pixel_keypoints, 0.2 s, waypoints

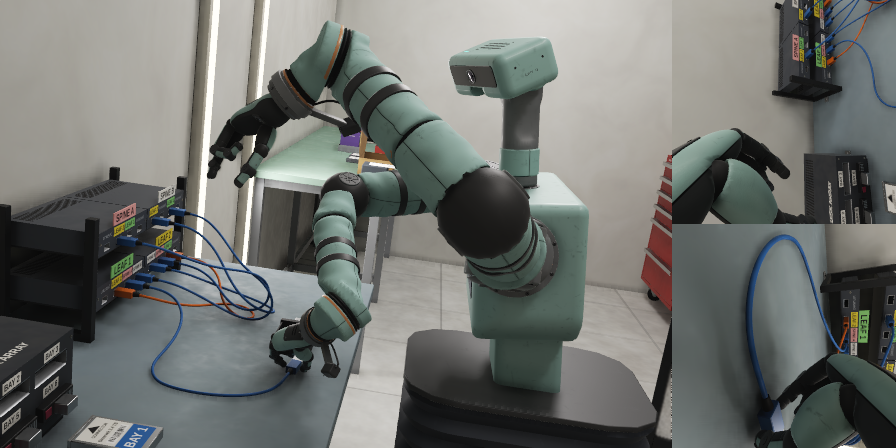R -75 245 1296, 6 66 75, -96 -17 23, 14, tips 13 20 104, 13 57 105, 6 36 62. L -139 -63 947, -43 89 -16, 73 24 -64, 26, tips 13 -13 104, 13 -66 106, 5 -37 63. Base. Camera 561, 11 -97 -23

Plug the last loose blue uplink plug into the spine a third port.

R448651500463711500448706499t500503500i500496500m500500500 L432304500401429501380420498t500500500i500500500m500500500
